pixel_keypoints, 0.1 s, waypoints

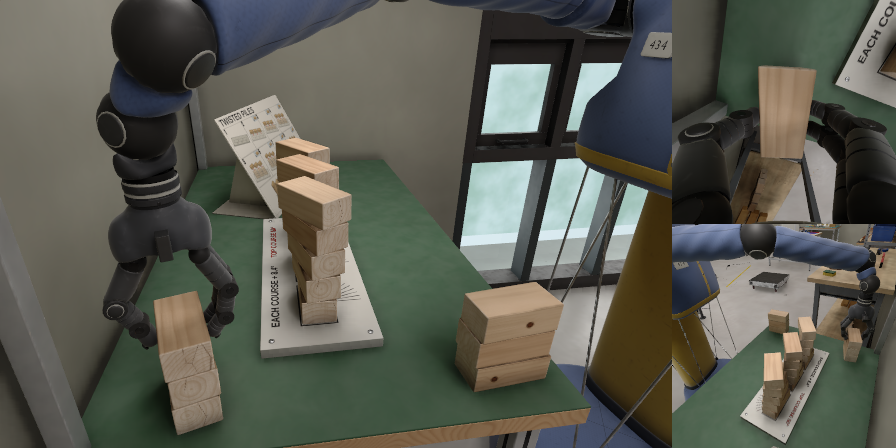R -203 132 556, 1 90 43, 91 -18 37, 55, tips 0 -40 177, 15 38 178, -15 38 178. Base. Camera 486, 0 -90 -43

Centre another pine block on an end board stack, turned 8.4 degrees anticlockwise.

R326505483318639489366620480t500515497i500488498m500489498 B500501500
